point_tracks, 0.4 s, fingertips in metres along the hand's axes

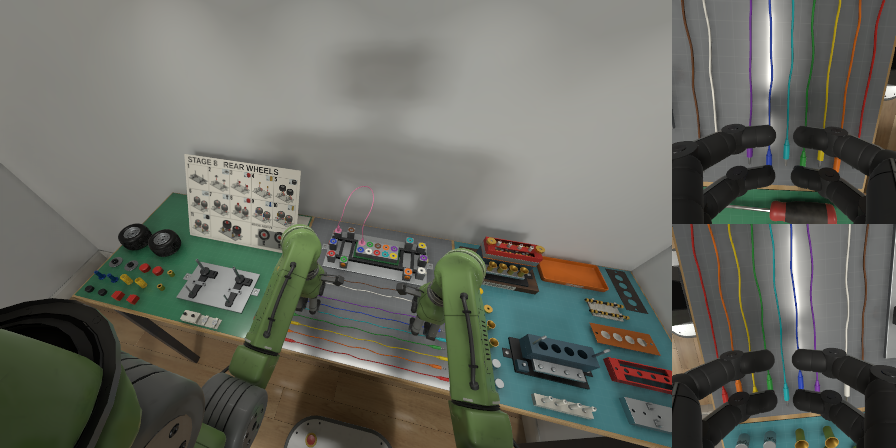R 217 247 688, -6 63 78, 29 -73 61, 12, tips 18 -14 131, 18 14 130, -18 15 130, -18 -14 130. L -64 210 749, 4 66 75, -21 74 -63, 12, tips 18 14 130, 18 -14 130, -18 -14 131, -18 14 131. Base. Camera 1633, 0 -67 -75
0: (434.4, 299.2, 0.595)
1: (417.6, 323.7, 0.678)
2: (418.8, 311.9, 0.698)
3 thumb: (0.018, -0.014, 0.131)
4 index: (0.018, 0.014, 0.130)
5 middle: (-0.018, 0.015, 0.130)
6 ring: (-0.018, -0.014, 0.130)
10: (307.2, 275.6, 0.658)
11: (310.9, 302.2, 0.738)
12: (313.9, 291.8, 0.759)
13 thumb: (0.018, 0.014, 0.130)
14 index: (0.018, -0.014, 0.130)
15 middle: (-0.018, -0.014, 0.131)
16 ring: (-0.018, 0.014, 0.131)
base: (0.000, 0.000, 0.000)

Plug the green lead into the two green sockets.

0: (435.6, 320.0, 0.622)
1: (422.9, 343.3, 0.702)
2: (423.2, 331.1, 0.723)
4 index: (0.018, 0.014, 0.131)
6 ring: (-0.018, -0.014, 0.131)
10: (307.3, 291.9, 0.673)
11: (309.0, 316.6, 0.752)
12: (312.3, 306.3, 0.773)
13 thumb: (0.018, 0.013, 0.130)
